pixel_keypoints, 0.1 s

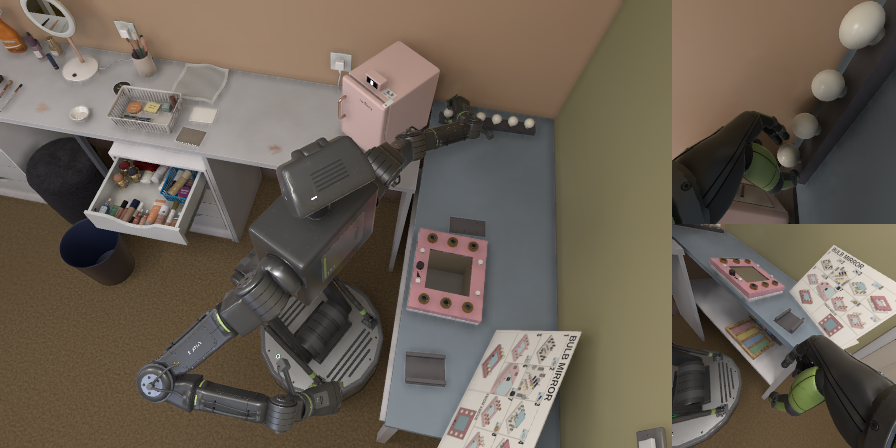R -27 440 1269, -2 24 97, 98 -18 6, 26, tips 15 18 124, 15 75 126, 6 43 74, -10 40 66, -21 39 59. L 443 -434 1844, -39 -3 92, -32 94 -10, 48, tips 15 -15 124, 24 -79 125, 6 -79 125, -10 -40 66, -22 -39 60. Base. Camera 1441, 0 -49 -87

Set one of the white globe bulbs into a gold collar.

R489750500482746500496741500t500500500i500500500m500500500r500500500l499500500 L632323500611340501614324499t500488500i500512500m500512500l500500500 B500500500
